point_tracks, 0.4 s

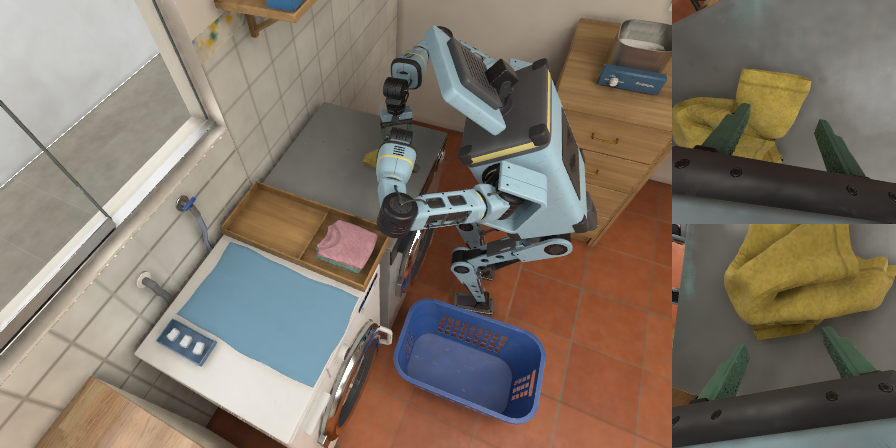R 233 -329 1570, 12 70 71, -99 15 2, 84. L 196 -185 1475, -3 39 92, -85 48 -23, 75. Base. Camera 2023, -10 -57 -82
0: (395.1, 109.8, 1.485)
1: (409.0, 135.5, 1.569)
2: (382.1, 139.6, 1.571)
10: (394.4, 153.8, 1.365)
11: (378.2, 177.9, 1.464)
12: (399.6, 166.2, 1.486)
base: (0.000, 0.000, 0.000)

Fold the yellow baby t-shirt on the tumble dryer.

0: (394.7, 114.0, 1.498)
1: (408.6, 139.3, 1.582)
2: (381.9, 143.4, 1.584)
10: (394.3, 156.7, 1.376)
11: (378.2, 180.4, 1.475)
12: (399.5, 168.7, 1.497)
